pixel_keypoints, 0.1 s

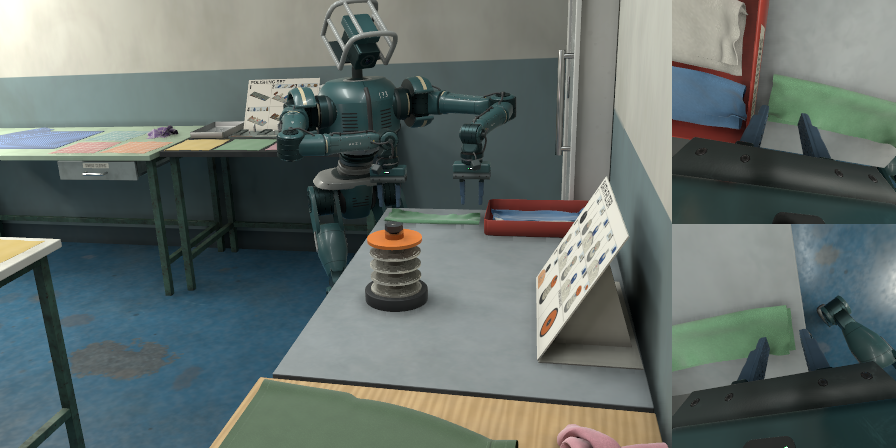R 173 -68 2298, 7 95 31, -96 -2 27, 43. L 422 -73 2223, 5 95 30, -96 -3 27, 42. Base. Camera 712, -6 -95 -31

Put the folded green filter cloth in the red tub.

R550420503562473503544474503 L634407500 B500500500
